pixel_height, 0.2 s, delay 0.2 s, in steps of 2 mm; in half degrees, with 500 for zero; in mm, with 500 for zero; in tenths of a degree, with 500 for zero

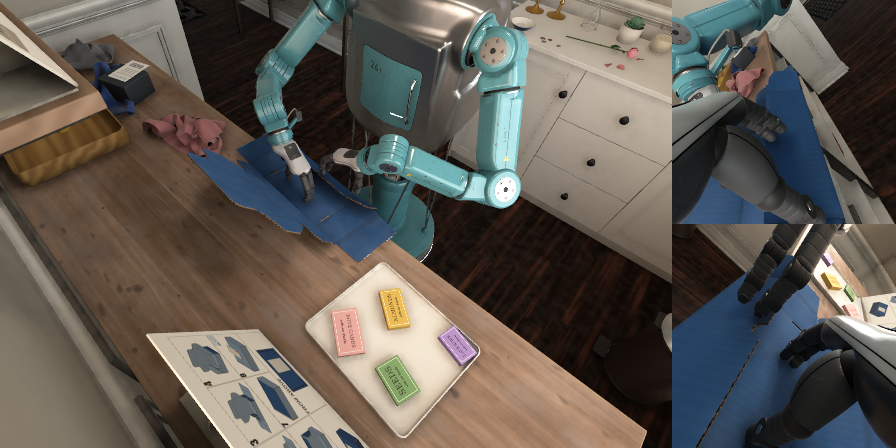R -83 758 703, -5 100 -5, 61 -1 -79, 80, tips 15 -1 124, 21 94 126, 5 94 126. L 37 724 703, -14 99 9, 79 17 -59, 91, tips 15 6 124, 21 -99 126, 3 -101 127. Base. Camera 1575, 2 80 60, 100 -3 0

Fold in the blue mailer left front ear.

R298188403501500500485t504508501i501497500m500500501 L358174422518490524499t500500500i500500500m494500500 B500500500
